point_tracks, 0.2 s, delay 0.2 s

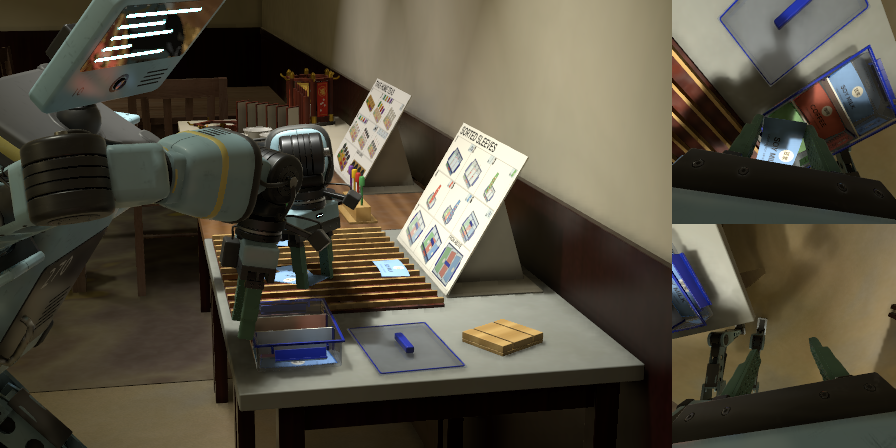R -128 134 1461, -18 96 19, 19 23 -95, 68. L -36 89 1783, 10 97 21, -60 22 -77, 56. Base. Camera 625, 0 -97 -25
0: (256.7, 236.6, 1.437)
1: (239.0, 310.2, 1.503)
2: (246.0, 330.4, 1.418)
10: (306.3, 206.1, 1.758)
11: (299.5, 281.5, 1.754)
12: (327.5, 269.7, 1.812)
base: (0.000, 0.000, 0.000)

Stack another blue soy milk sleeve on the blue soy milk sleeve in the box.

0: (256.6, 236.5, 1.437)
1: (238.9, 310.1, 1.503)
2: (245.9, 330.4, 1.419)
10: (304.0, 210.5, 1.694)
11: (310.1, 288.8, 1.685)
12: (320.9, 275.0, 1.756)
